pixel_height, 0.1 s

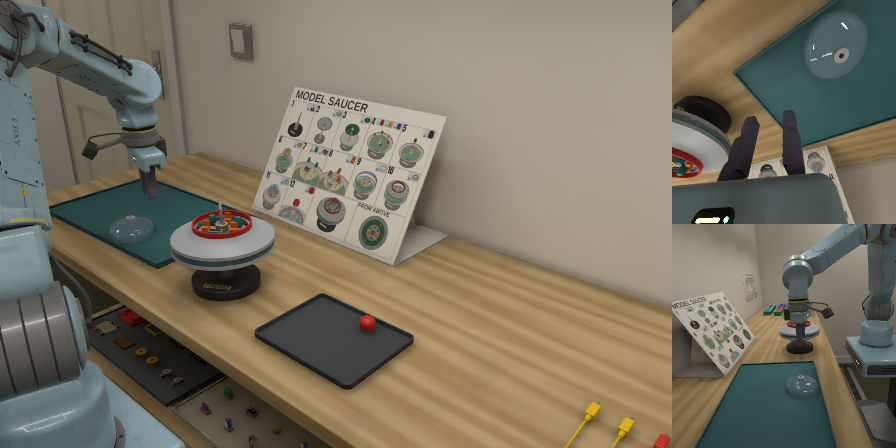R -370 418 1117, 1 100 0, -53 1 85, 29. Base. Camera 552, 0 41 91, 100 0 0

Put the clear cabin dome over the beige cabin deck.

R136191112501500500500
